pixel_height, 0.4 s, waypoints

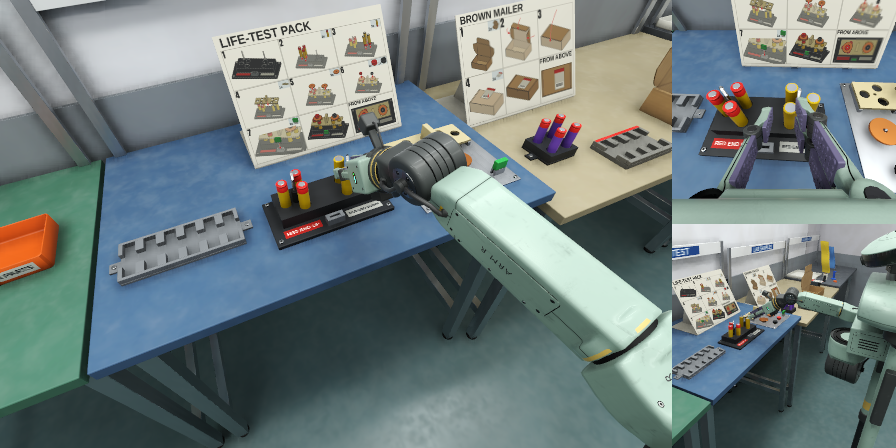R 4 401 497, -37 57 73, 90 2 44, 28. Base. Camera 517, -4 74 67, 100 5 0

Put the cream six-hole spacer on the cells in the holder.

R332159137452502477500 B500500500
